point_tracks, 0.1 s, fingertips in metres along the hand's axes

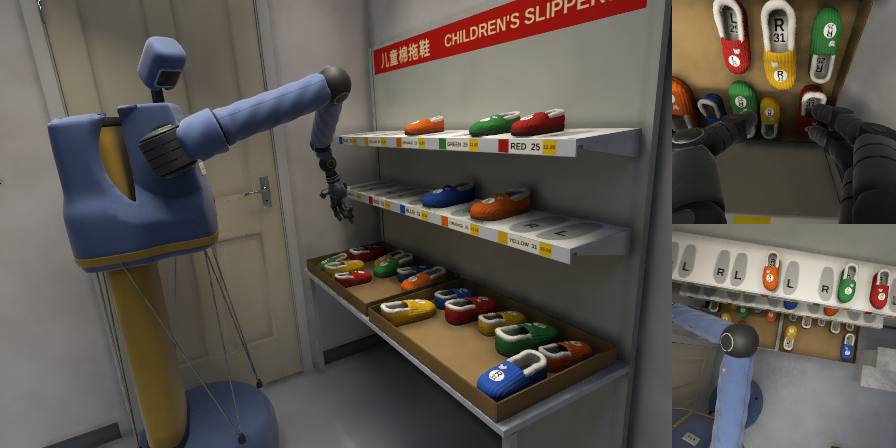R 46 -31 1894, 31 89 33, -42 -19 89, 67, tips 0 -45 176, 15 44 178, -15 44 178. Base. Camera 729, -9 -96 -26
0: (336.9, 192.4, 1.854)
1: (349.3, 218.0, 1.855)
2: (341.0, 214.7, 1.932)
3 thumb: (0.000, -0.045, 0.176)
4 index: (0.015, 0.044, 0.178)
5 middle: (-0.015, 0.044, 0.178)
base: (0.000, 0.000, 0.000)

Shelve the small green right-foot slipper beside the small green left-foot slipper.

0: (334.9, 201.7, 1.888)
1: (347.2, 226.7, 1.890)
2: (339.0, 223.1, 1.968)
4 index: (0.015, 0.043, 0.178)
